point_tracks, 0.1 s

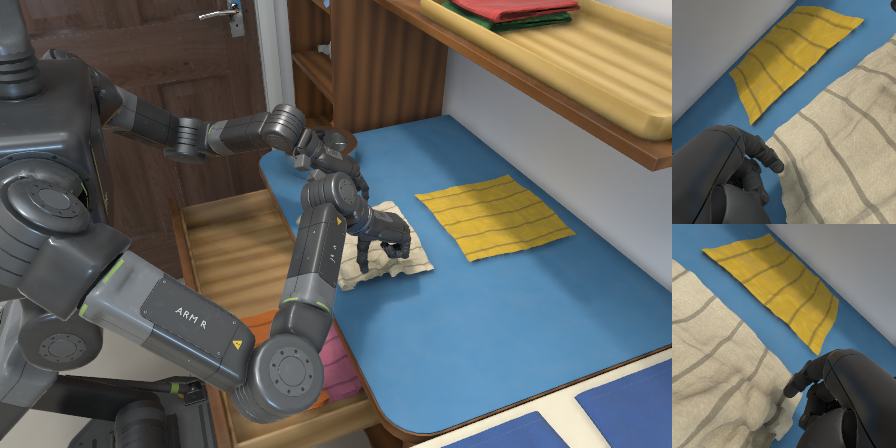R 92 66 1004, 8 77 63, 90 -33 29, 48, tips 15 4 125, 15 90 126, 6 43 75, -10 40 67, -21 39 60. L 19 -47 1157, 8 78 62, -98 18 -10, 49, tips 15 -3 125, 15 -90 125, 6 -44 75, -10 -40 67, -21 -39 60. Base. Camera 1470, -3 -79 -61
0: (382.2, 207.9, 0.928)
1: (368.0, 264.2, 0.994)
2: (399.1, 251.7, 1.014)
3: (0.015, 0.004, 0.125)
4: (0.015, 0.090, 0.126)
5: (0.006, 0.043, 0.075)
6: (-0.010, 0.040, 0.067)
7: (-0.021, 0.039, 0.060)
10: (339.5, 154.3, 1.083)
11: (328.4, 204.4, 1.154)
12: (359.0, 198.8, 1.160)
13: (0.015, -0.003, 0.125)
14: (0.015, -0.090, 0.125)
15: (0.006, -0.044, 0.075)
16: (-0.010, -0.040, 0.067)
17: (-0.021, -0.039, 0.060)
base: (0.000, 0.000, 0.000)

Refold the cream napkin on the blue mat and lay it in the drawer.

0: (382.2, 207.8, 0.929)
1: (368.0, 264.1, 0.995)
2: (399.0, 251.6, 1.015)
5: (0.006, 0.043, 0.074)
6: (-0.010, 0.041, 0.066)
7: (-0.021, 0.039, 0.059)
10: (340.2, 154.6, 1.083)
11: (328.9, 204.7, 1.153)
12: (359.7, 199.1, 1.160)
15: (0.006, -0.043, 0.074)
16: (-0.010, -0.041, 0.066)
